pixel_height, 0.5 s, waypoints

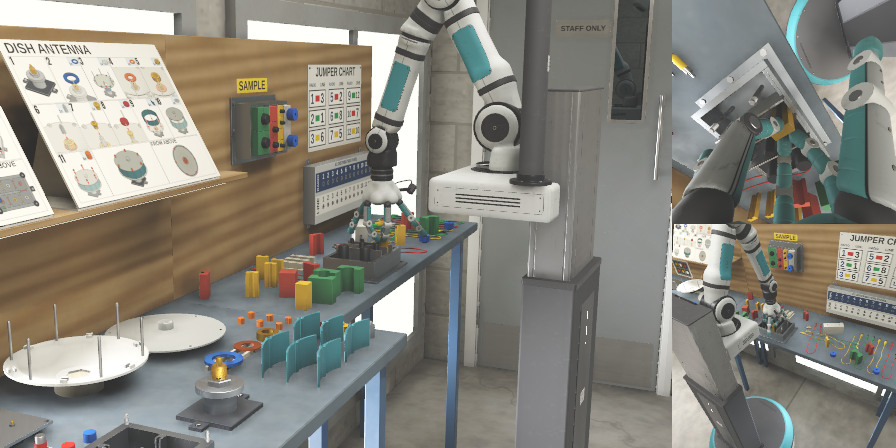R 123 446 2135, 1 100 -1, -37 -1 -93, 12, tips 0 -13 146, 104 -33 137, 8 12 146, -7 11 146, -98 -31 140. Base. Camera 540, 0 19 98, 100 0 0

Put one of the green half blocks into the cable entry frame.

R375231112500500502512t500493500i506498495m503504500r496505500l490496493 B500500500
